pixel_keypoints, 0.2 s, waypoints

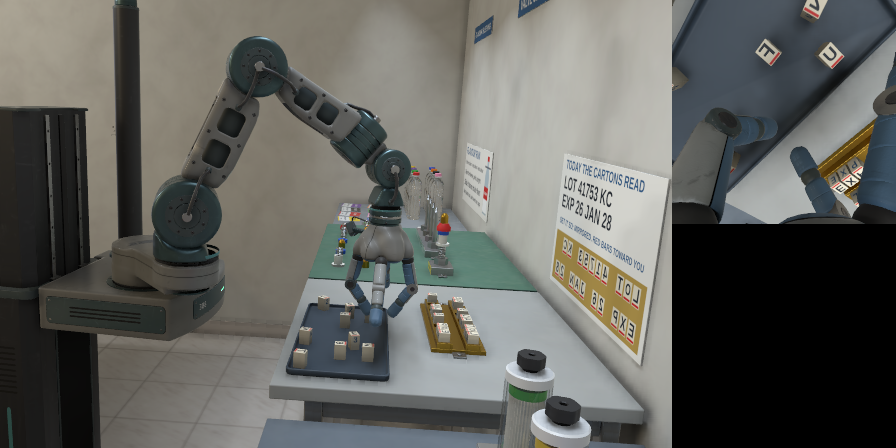R 83 156 1138, -4 99 16, 99 6 -13, 26, tips 0 -22 157, 124 0 139, 0 23 157, -124 0 138. Base. Camera 437, 5 -98 -19

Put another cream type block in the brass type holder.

R523538460505633461533637459t500500500i500500500m500500500r500500500 B500500500
